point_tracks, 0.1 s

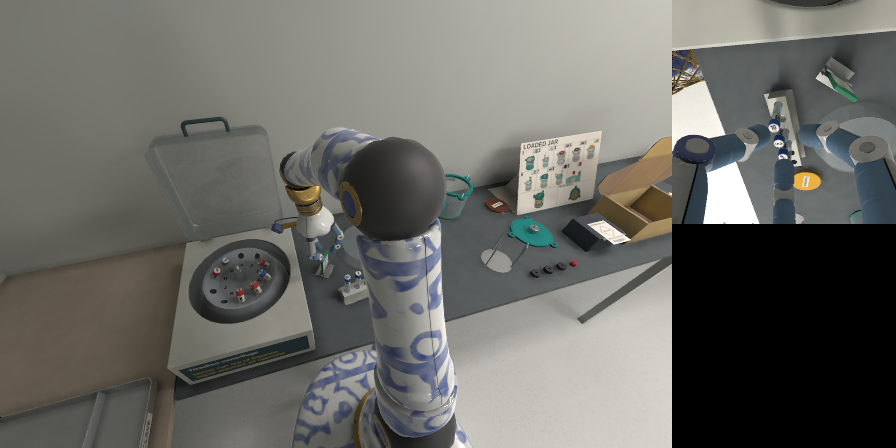R -32 70 711, 18 72 68, 33 -69 65, 28, tips 0 -22 146, 19 11 147, -19 11 147. Base. Camera 770, 0 -70 -71
0: (312.3, 216.4, 0.630)
1: (319.5, 256.5, 0.696)
2: (326.0, 242.8, 0.727)
3: (0.000, -0.022, 0.146)
4: (0.019, 0.011, 0.147)
5: (-0.019, 0.011, 0.147)
base: (0.000, 0.000, 0.000)

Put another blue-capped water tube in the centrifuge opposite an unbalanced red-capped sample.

0: (337.5, 217.7, 0.641)
1: (338.8, 256.6, 0.709)
2: (346.2, 243.7, 0.738)
3: (0.000, -0.021, 0.146)
4: (0.020, 0.011, 0.146)
